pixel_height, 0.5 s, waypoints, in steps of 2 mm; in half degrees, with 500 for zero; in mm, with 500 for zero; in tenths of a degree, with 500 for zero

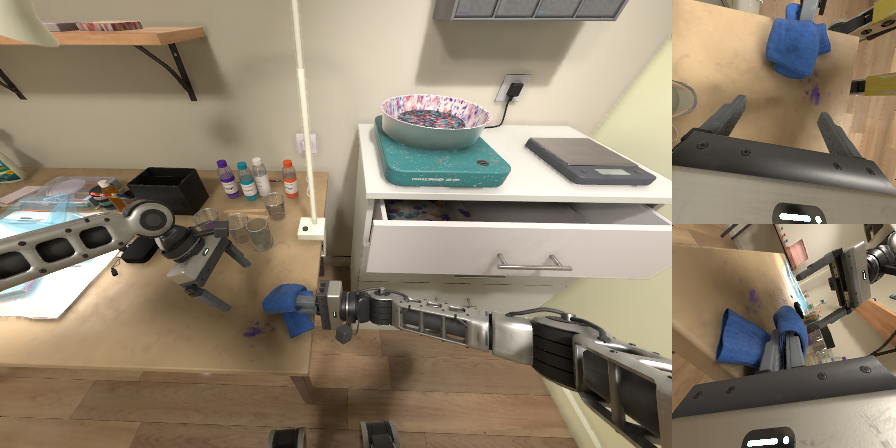R -105 494 245, -99 10 9, -7 -97 25, 7. L -226 443 268, 42 90 -4, -10 0 -100, 100. Base. Camera 1274, 0 70 72, 100 0 0

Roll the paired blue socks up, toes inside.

R292299386507500499499 L234282415
